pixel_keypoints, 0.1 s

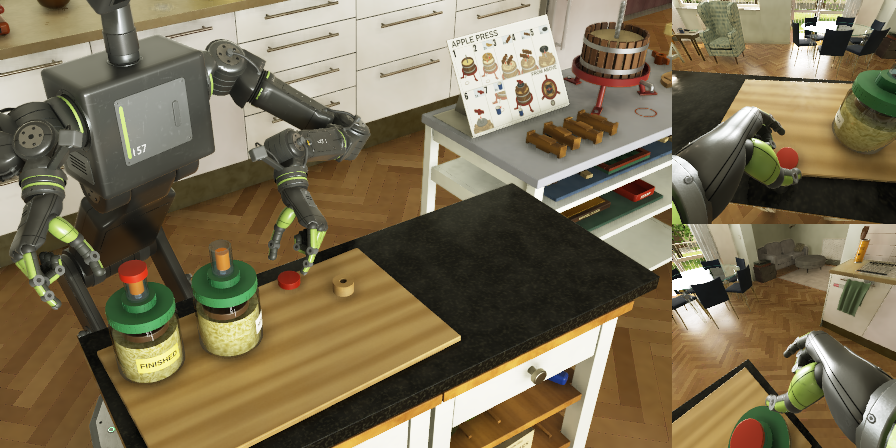R -374 86 1061, 57 80 16, -49 49 -72, 46, tips 15 5 124, 15 88 125, 7 43 74, -10 40 66, -22 39 60. L -87 68 1384, -33 94 5, -81 -31 50, 40, tips 15 -9 125, 15 -84 126, 6 -44 74, -10 -40 66, -22 -40 60. Base. Camera 888, -2 -83 -56

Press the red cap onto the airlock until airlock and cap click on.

R187487500256570499224605502t500500500i500500500m500500500r500500500l500500500 L474466502439547503466564501t500499500i500500500m500500500r500500499l500500500 B500500500
